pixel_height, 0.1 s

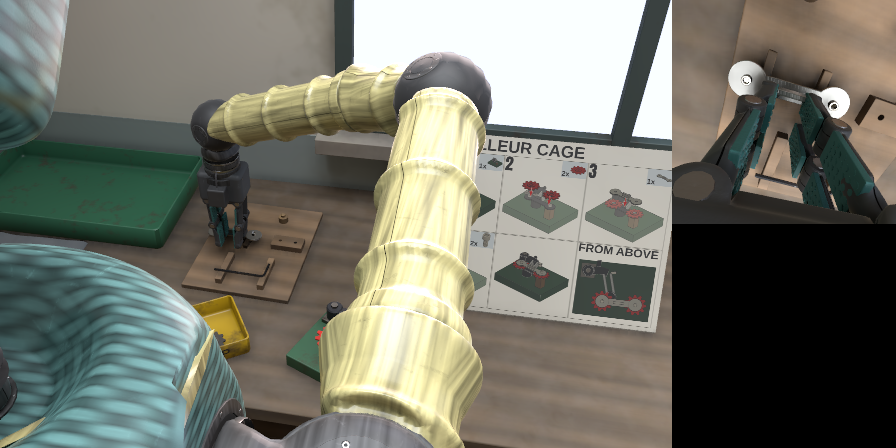R -204 851 1051, 0 100 0, 98 0 -18, 23. Camera 897, -1 62 78, 100 1 0

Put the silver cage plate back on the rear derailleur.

R230225065500501500477
